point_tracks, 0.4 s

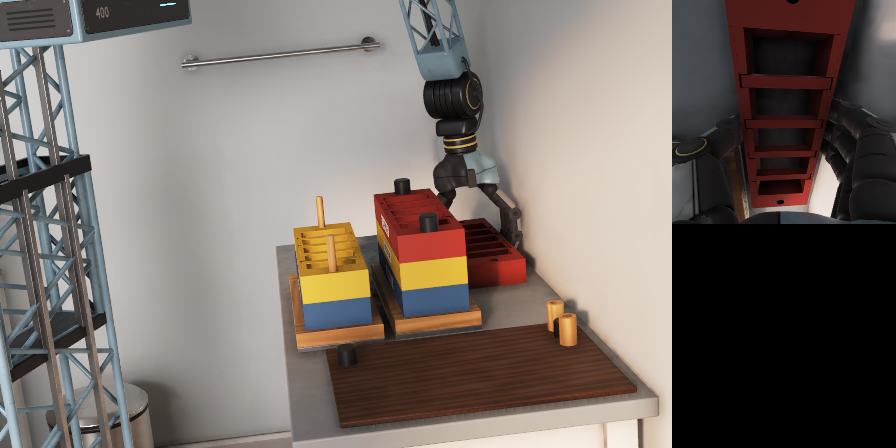R 256 37 1887, 18 95 24, 98 -19 4, 94, tips 0 -60 176, 30 57 178, 0 57 178, -30 57 178. Base. Camera 537, -9 -97 -24
0: (465.0, 179.9, 1.859)
1: (444.1, 248.9, 1.885)
2: (504.8, 237.1, 1.890)
3: (0.000, -0.060, 0.176)
4: (0.030, 0.057, 0.178)
5: (0.000, 0.057, 0.178)
6: (-0.030, 0.057, 0.178)
base: (0.000, 0.000, 0.000)

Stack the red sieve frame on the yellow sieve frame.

0: (462.5, 147.0, 1.844)
1: (445.7, 216.3, 1.871)
2: (498.9, 205.7, 1.875)
3: (0.000, -0.031, 0.173)
4: (0.030, 0.041, 0.177)
5: (0.000, 0.040, 0.177)
6: (-0.030, 0.041, 0.177)
